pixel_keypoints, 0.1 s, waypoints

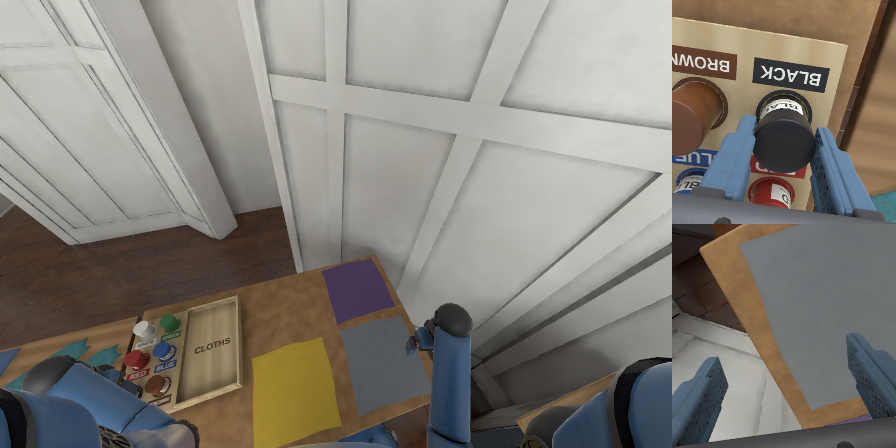R 274 383 684, 0 71 71, -100 2 -3, 94. L -611 484 638, 0 71 71, -96 20 -19, 44. Base. Camera 875, 0 -71 -70

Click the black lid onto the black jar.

R601664501606684501570686501 L255740503272758501302745505 B500500500
